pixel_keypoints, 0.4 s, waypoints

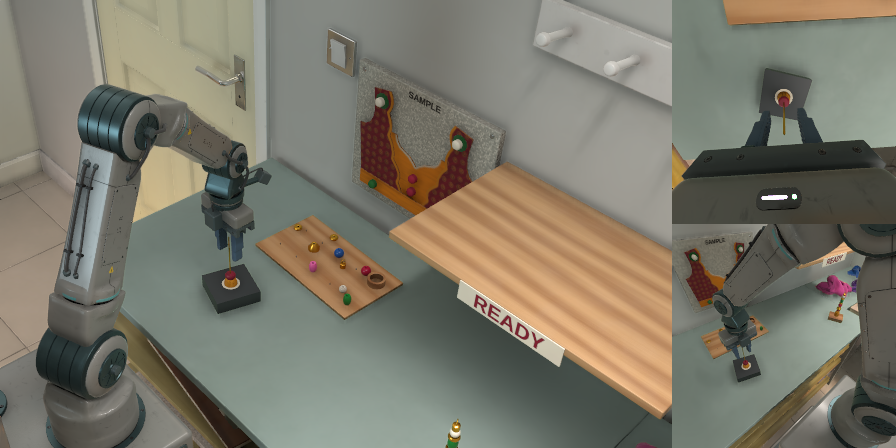R -216 50 1714, -3 78 62, 69 47 -55, 38. Base. Camera 2101, 4 -78 -62

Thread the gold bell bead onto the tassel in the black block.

R418443527407512517429525523
